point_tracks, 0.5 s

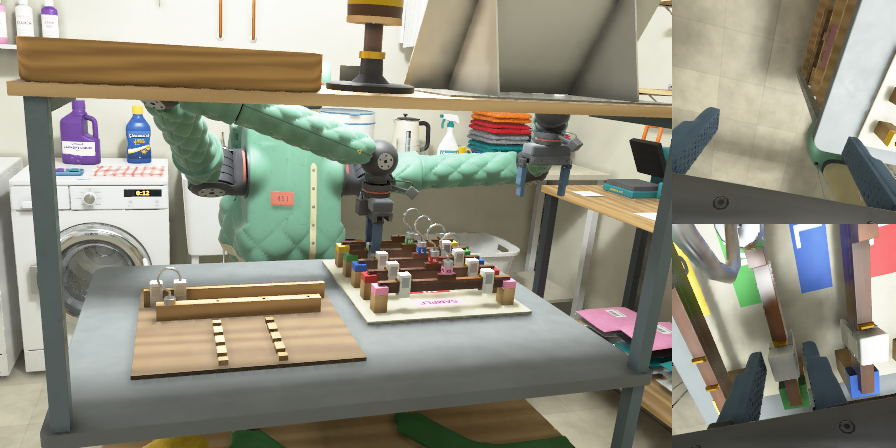R 87 51 1423, -6 96 26, 27 27 -93, 34. L 525 -84 1536, -5 96 26, -97 2 -26, 110. Base. Camera 500, 5 -96 -26
0: (375.3, 195.1, 1.392)
1: (368.0, 241.0, 1.448)
2: (375.3, 247.8, 1.398)
10: (546.7, 143.7, 1.504)
11: (517.5, 190.5, 1.519)
12: (561.8, 190.3, 1.553)
base: (0.000, 0.000, 0.000)

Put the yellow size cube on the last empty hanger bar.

0: (369.7, 183.2, 1.375)
1: (362.0, 230.3, 1.431)
2: (370.6, 236.6, 1.382)
10: (546.8, 143.8, 1.504)
11: (517.6, 190.6, 1.519)
12: (562.0, 190.4, 1.553)
